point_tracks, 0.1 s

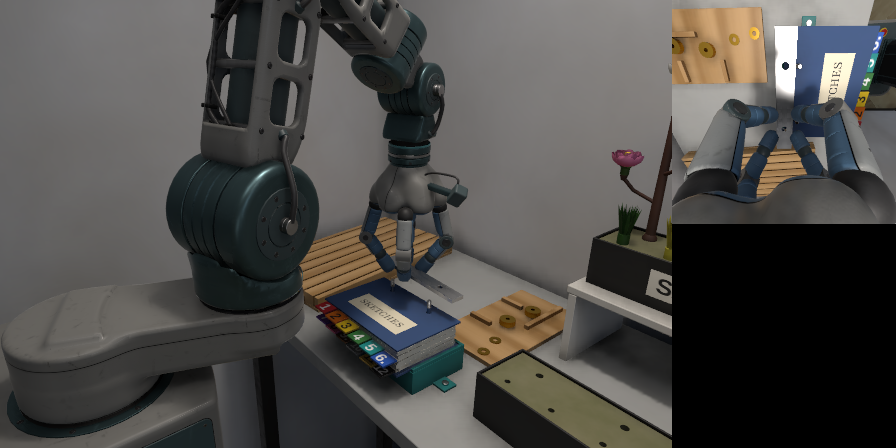R 107 60 793, 2 93 37, -98 -5 18, 30, tips 0 -23 157, 26 0 157, 0 25 156, -24 0 156. Base. Camera 471, -2 -93 -37
0: (407.0, 187.3, 0.749)
1: (421.0, 263.2, 0.789)
2: (388.3, 261.1, 0.798)
3: (0.000, -0.023, 0.157)
4: (0.026, 0.000, 0.157)
5: (0.000, 0.025, 0.156)
6: (-0.024, 0.000, 0.156)
base: (0.000, 0.000, 0.000)

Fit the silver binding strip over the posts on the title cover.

0: (403.1, 189.2, 0.748)
1: (412.9, 264.9, 0.788)
2: (389.9, 263.6, 0.794)
3: (0.000, -0.010, 0.151)
4: (0.004, 0.000, 0.146)
5: (0.002, 0.004, 0.146)
6: (-0.005, 0.000, 0.147)
